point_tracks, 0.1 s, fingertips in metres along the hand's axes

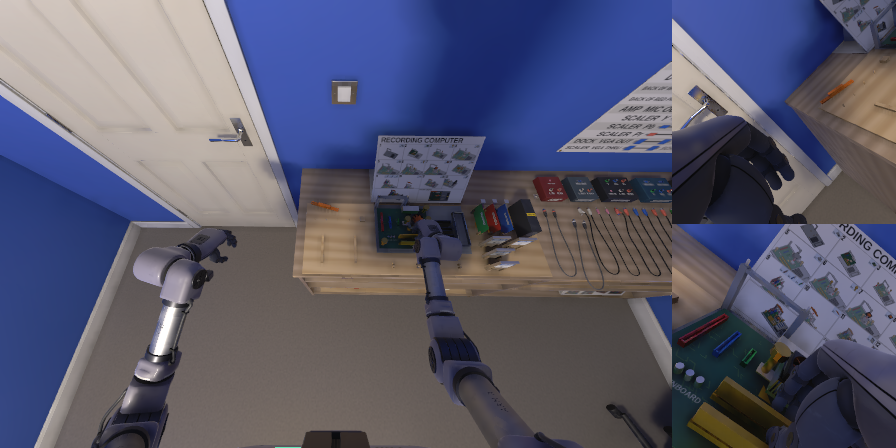R 334 46 929, -1 34 94, 1 -94 34, 11, tips 15 33 124, 22 61 125, 5 57 124, -11 40 62, -27 38 56. L -341 85 708, 0 41 91, -26 88 -40, 32, tips 15 -23 124, 23 -71 125, 5 -70 125, -11 -40 66, -27 -38 59. Base. Head 0 66. Camera 926, 0 -41 -91
0: (427.2, 224.4, 0.816)
1: (416.0, 237.6, 0.923)
2: (415.2, 230.5, 0.934)
3 thumb: (0.015, 0.033, 0.124)
4 index: (0.022, 0.061, 0.125)
5 middle: (0.005, 0.057, 0.124)
6 ring: (-0.011, 0.040, 0.062)
7 little: (-0.027, 0.038, 0.056)
10: (207.3, 236.5, 0.599)
11: (223.2, 257.8, 0.698)
12: (230.7, 242.5, 0.718)
13 thumb: (0.015, -0.023, 0.124)
14 index: (0.023, -0.071, 0.125)
15 middle: (0.005, -0.070, 0.125)
16 ring: (-0.011, -0.040, 0.066)
17 little: (-0.027, -0.038, 0.059)
base: (0.000, 0.000, 0.000)
head: (0.002, 1.148)

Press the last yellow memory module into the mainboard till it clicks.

0: (428.5, 222.2, 0.805)
1: (417.1, 236.5, 0.912)
2: (416.1, 228.3, 0.924)
3 thumb: (0.015, 0.033, 0.125)
4 index: (0.022, 0.061, 0.126)
5 middle: (0.005, 0.066, 0.126)
6 ring: (-0.012, 0.040, 0.065)
7 little: (-0.028, 0.037, 0.059)
10: (207.2, 236.2, 0.599)
11: (223.2, 257.6, 0.698)
12: (230.7, 242.2, 0.718)
13 thumb: (0.016, -0.023, 0.124)
14 index: (0.022, -0.070, 0.125)
15 middle: (0.005, -0.071, 0.125)
16 ring: (-0.012, -0.040, 0.065)
